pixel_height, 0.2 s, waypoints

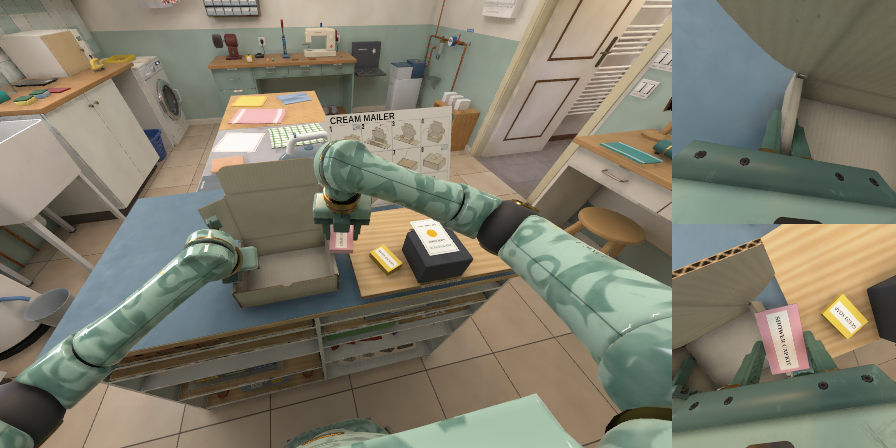R 13 399 355, 1 98 18, 100 -1 -4, 54. L -239 494 332, -11 86 49, 98 1 20, 9. Base. Head -12 46. Camera 523, 0 72 70, 100 0 0

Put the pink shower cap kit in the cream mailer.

R315239114500482500498 L243265027499500500499 B500500500
